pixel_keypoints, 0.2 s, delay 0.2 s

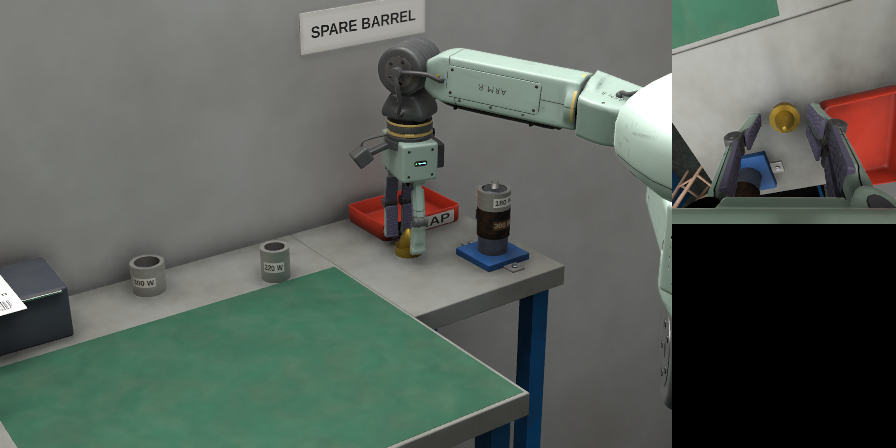R 104 13 1563, 2 92 39, -31 -37 88, 59. Base. Camera 668, -3 -92 -40

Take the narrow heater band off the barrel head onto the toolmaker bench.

R588325476584466474573428483 B500500500
